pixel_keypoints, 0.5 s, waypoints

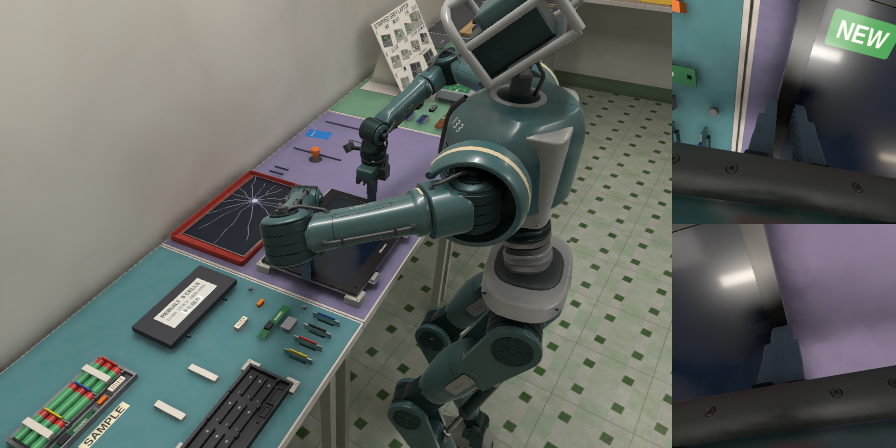R 100 -73 1581, 1 80 60, 47 -54 70, 0. L -64 114 1341, 1 80 61, 47 -54 70, 16. Base. Camera 937, -1 -80 -60

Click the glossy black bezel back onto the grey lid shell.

R536405500532464498537456502 L470509500477560504467579495 B500500500
